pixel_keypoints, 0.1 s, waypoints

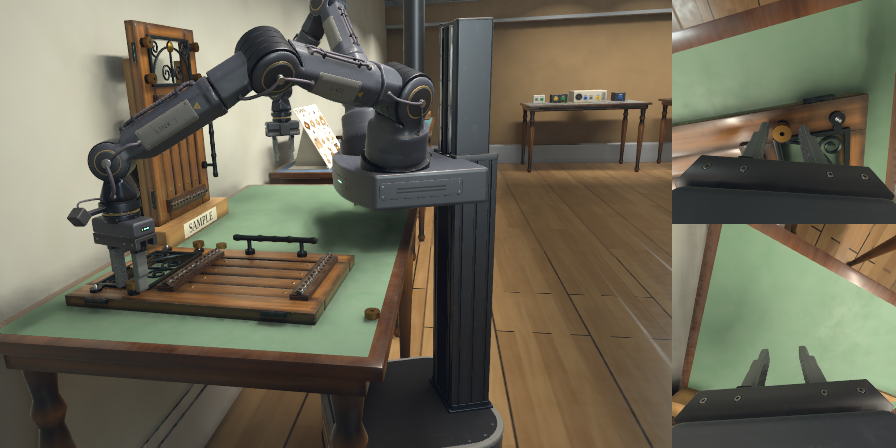R -179 -233 1850, 5 96 26, 95 -12 29, 42. L -371 105 971, 4 96 26, -87 -10 48, 42. Base. Camera 385, -4 -96 -26

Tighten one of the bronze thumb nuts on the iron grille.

R445346501439399500456397500 L288474494285566494309574494 B500500500
